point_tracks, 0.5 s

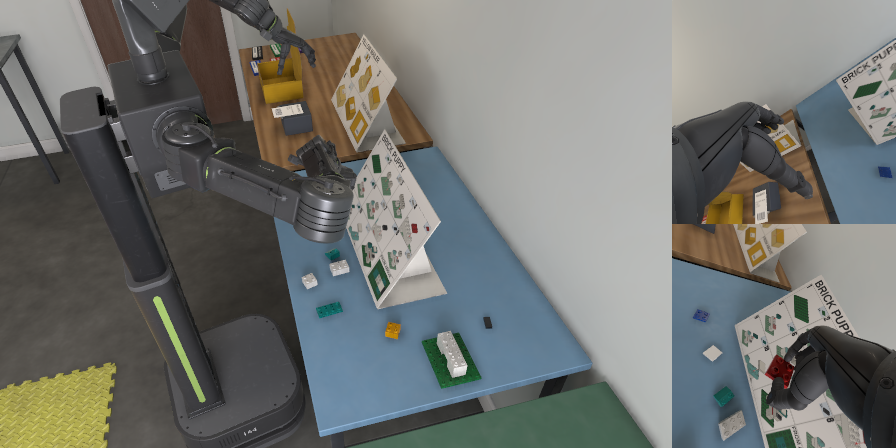R 5 -77 1304, 1 77 64, 61 -52 60, 16, tips 14 19 91, 14 59 92, 5 37 54, -9 35 48, -18 34 44. L -111 -439 1395, 6 75 66, -91 30 -27, 81, tips 13 10 103, 18 -89 104, 3 -90 105, -11 -90 102, -24 -88 86. Base. Camera 1020, -6 -75 -66
0: (336.5, 154.5, 1.227)
1: (332.8, 196.9, 1.293)
2: (341.1, 190.3, 1.315)
3: (0.014, 0.019, 0.091)
4: (0.014, 0.059, 0.092)
5: (0.005, 0.037, 0.054)
6: (-0.009, 0.035, 0.048)
7: (-0.018, 0.034, 0.044)
10: (290.5, 23.1, 1.315)
11: (278.5, 70.4, 1.381)
12: (312.0, 62.5, 1.408)
13: (0.013, 0.010, 0.103)
14: (0.018, -0.089, 0.104)
15: (0.003, -0.090, 0.105)
16: (-0.011, -0.090, 0.102)
17: (-0.024, -0.088, 0.086)
base: (0.000, 0.000, 0.000)

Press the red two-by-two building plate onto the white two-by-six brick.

0: (378.8, 167.7, 1.098)
1: (371.6, 211.8, 1.170)
2: (378.2, 208.6, 1.180)
3: (0.015, 0.022, 0.089)
4: (0.015, 0.054, 0.090)
10: (290.5, 23.0, 1.315)
11: (278.5, 70.4, 1.381)
12: (312.0, 62.6, 1.408)
